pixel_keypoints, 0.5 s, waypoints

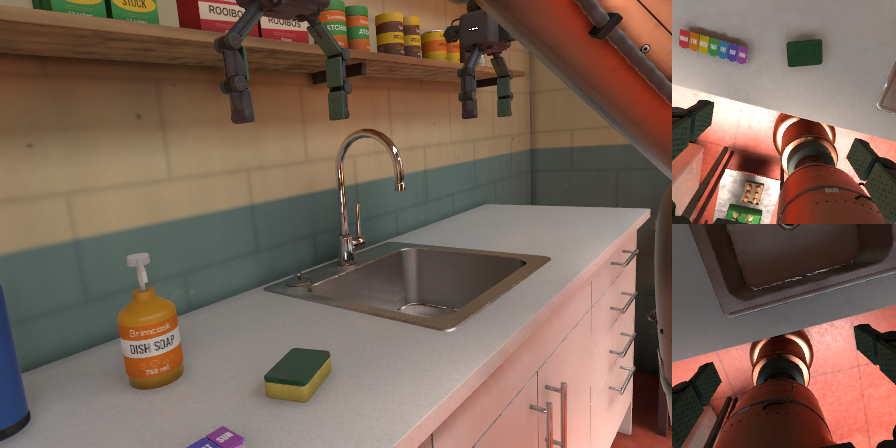R 284 -198 887, 9 98 17, 66 -19 73, 138. L -45 -118 544, 9 98 17, 66 -18 73, 138. Camera 1252, -8 -98 -18

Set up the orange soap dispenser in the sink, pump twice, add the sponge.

R649246500 L451189499
